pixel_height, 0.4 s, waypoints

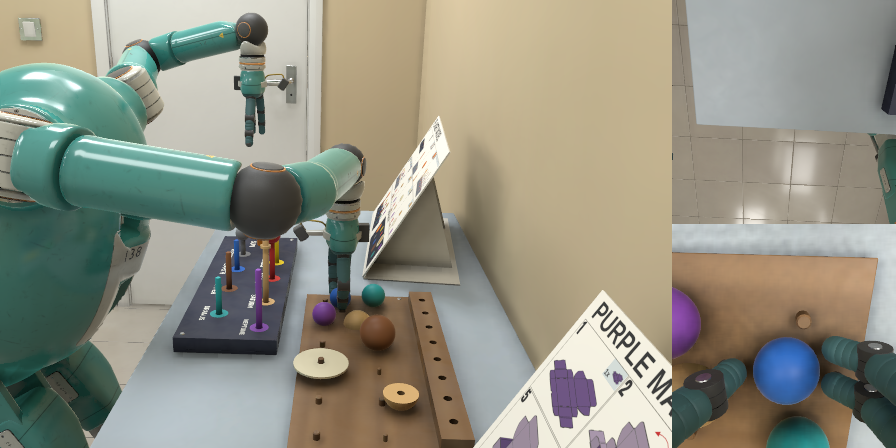R 21 484 1041, 1 100 0, -6 0 100, 43, tips 0 -31 146, 12 30 147, -12 29 147. L -186 291 1503, 0 100 0, -1 0 -100, 126, tips 0 75 145, 12 -74 147, -12 -74 147. Base. Camera 508, 1 32 95, 100 -3 0

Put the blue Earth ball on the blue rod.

R340294023500500500491t500508498i500494499m500494499 L252133216 B500500500
